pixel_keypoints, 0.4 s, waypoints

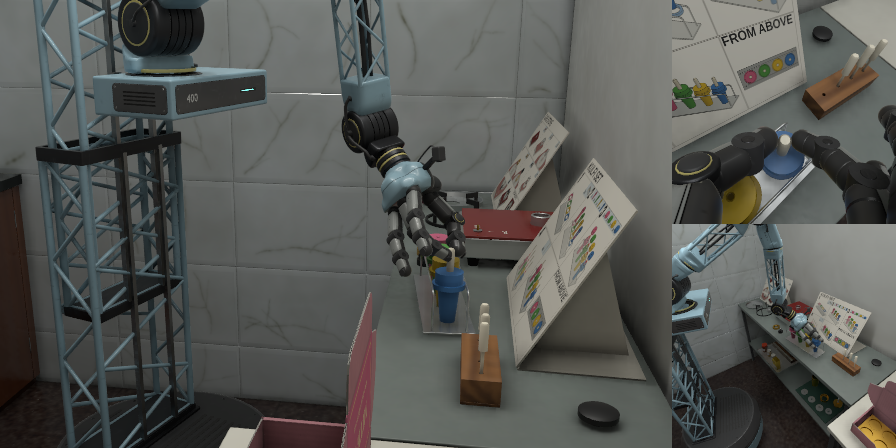R 196 41 1278, 48 80 -37, -73 13 -67, 11, tips 0 -18 176, 30 95 176, 0 17 178, -30 95 176. Camera 527, 0 -96 -27

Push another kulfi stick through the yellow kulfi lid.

R578426481621505483607510477t500495500i500521487m500504500r500522487
